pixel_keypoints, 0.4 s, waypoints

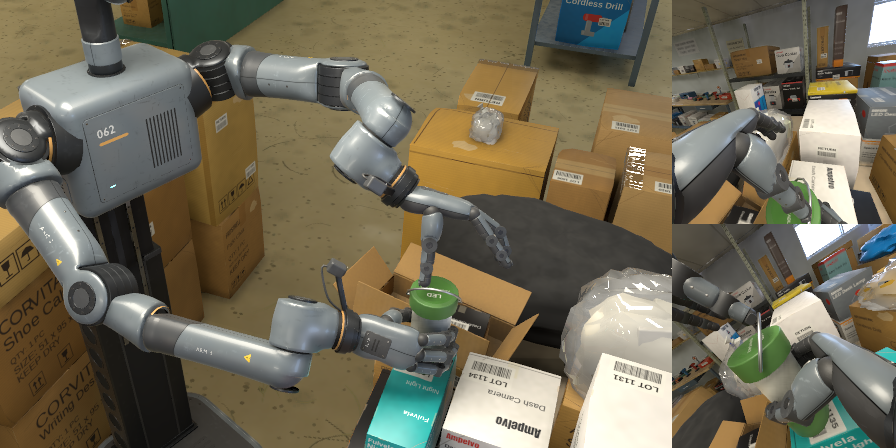R 152 160 1067, 68 -7 73, 68 44 -59, 49, tips 16 12 124, 26 75 125, 6 79 125, -16 85 121. L 185 64 992, 25 96 11, -97 25 1, 96, tips 17 12 122, 29 -106 123, 6 -107 125, -18 -107 121. Camera 2030, 1 -80 -60

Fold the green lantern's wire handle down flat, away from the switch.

R548674500584639496609666504t502533493i498481496m500488498r500497500 L598466499578601498656571498t500500500
